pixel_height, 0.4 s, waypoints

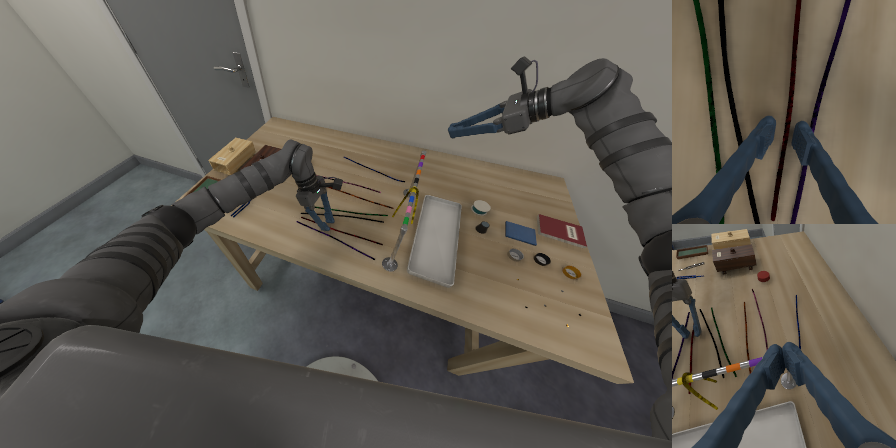R 329 332 586, -64 60 48, 51 -12 85, 0. L -30 601 470, 31 94 -15, -43 0 -90, 20. Camera 619, 0 79 61, 100 0 0

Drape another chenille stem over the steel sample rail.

R454129288 L326223014500500500490
